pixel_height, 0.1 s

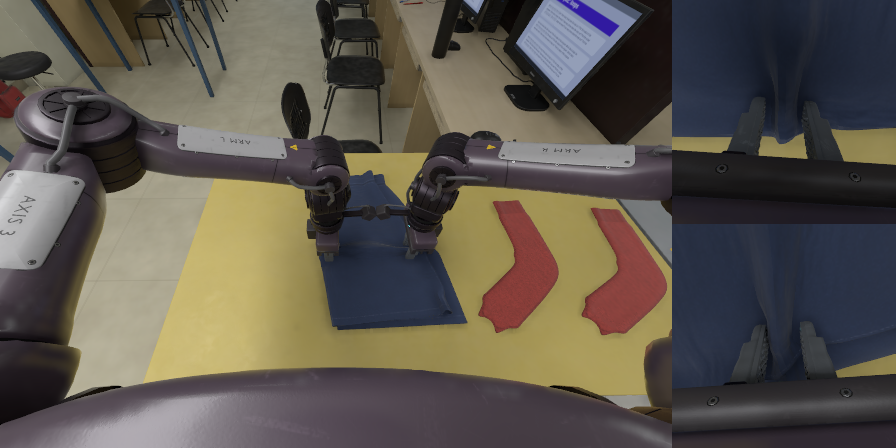R 183 577 325, 0 100 1, -1 -1 100, 28. L -18 577 322, 1 100 1, 1 1 -100, 32. Base. Head 0 55. Camera 738, 0 82 57, 100 0 0

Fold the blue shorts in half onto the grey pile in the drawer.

R408249158500500500499 L328250158500500500495 B500500500
